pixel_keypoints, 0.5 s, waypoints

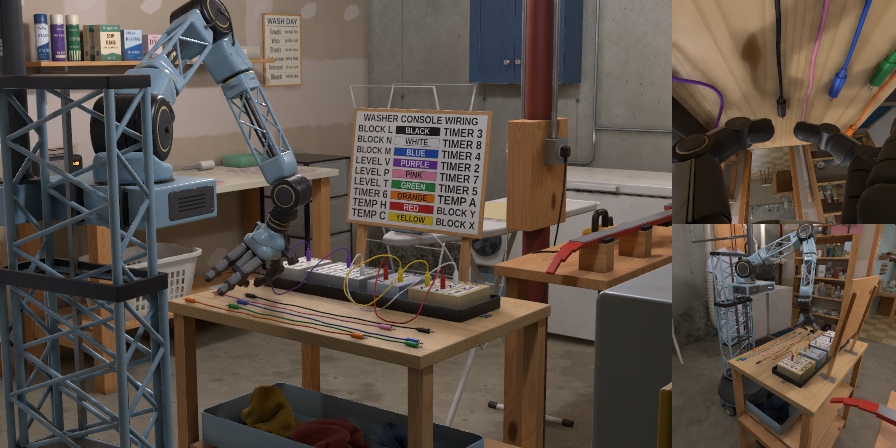R -218 155 2580, -39 84 38, -68 1 -73, 20, tips 0 -23 158, 30 125 157, 0 21 160, -30 122 159. Base. Camera 607, -1 -99 -16

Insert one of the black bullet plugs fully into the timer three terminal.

R439555495420602500411604502t500501499i500500500m500499500r500504496 B500500500
